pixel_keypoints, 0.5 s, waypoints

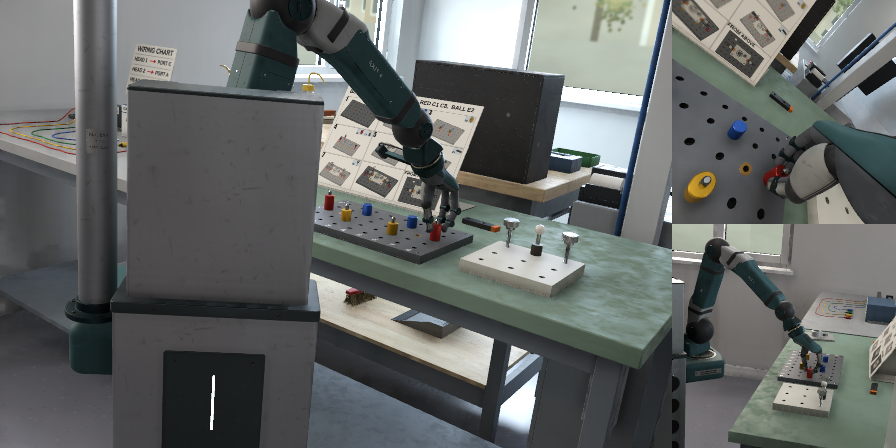R 205 1 1396, -8 96 28, 79 -11 60, 15, tips 16 33 125, 22 62 126, 4 62 125. Base. Camera 1272, 9 -96 -28

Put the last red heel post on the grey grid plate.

R608401496591489491611484500t500489500i500510500m500509500 B500500500
